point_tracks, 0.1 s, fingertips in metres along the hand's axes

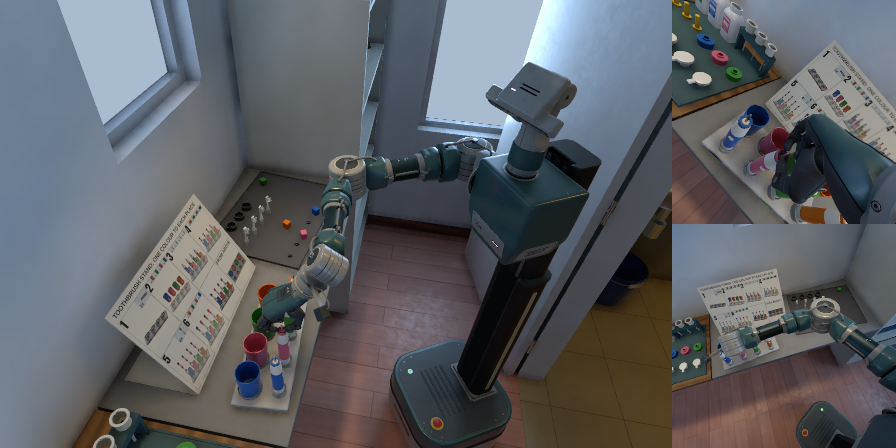R -126 247 1005, -3 75 67, -99 6 -11, 7, tips 18 31 107, 18 61 108, 7 44 67, -10 42 60, -22 40 54. Base. Camera 1002, 2 -75 -66
0: (277.3, 296.9, 0.925)
1: (286.3, 329.1, 1.006)
2: (274.6, 330.1, 1.003)
3 thumb: (0.018, 0.031, 0.107)
4 index: (0.018, 0.061, 0.108)
5 middle: (0.007, 0.044, 0.067)
6 ring: (-0.010, 0.042, 0.060)
7 little: (-0.022, 0.040, 0.054)
base: (0.000, 0.000, 0.000)

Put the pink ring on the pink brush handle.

0: (277.1, 297.8, 0.926)
1: (285.5, 330.0, 1.007)
2: (275.0, 330.9, 1.005)
3 thumb: (0.017, 0.032, 0.106)
4 index: (0.018, 0.058, 0.107)
5 middle: (0.007, 0.044, 0.066)
7 little: (-0.021, 0.040, 0.055)
